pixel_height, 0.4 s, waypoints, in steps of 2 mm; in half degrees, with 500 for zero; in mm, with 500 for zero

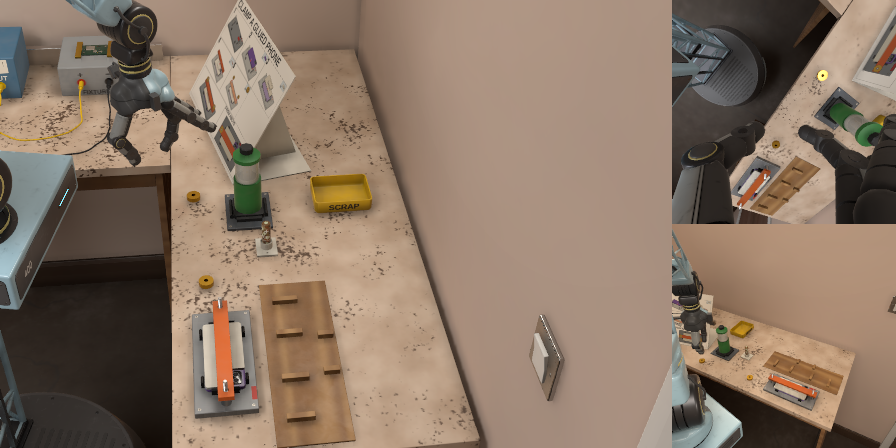R -330 1034 1470, 6 100 2, 77 -6 63, 45, tips 0 -39 176, 30 125 157, 0 30 178, -30 123 158. Camera 2114, 2 64 77, 100 -4 0

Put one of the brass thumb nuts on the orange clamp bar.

R168156506498447502498t500504500i500500501m500502500r500502498
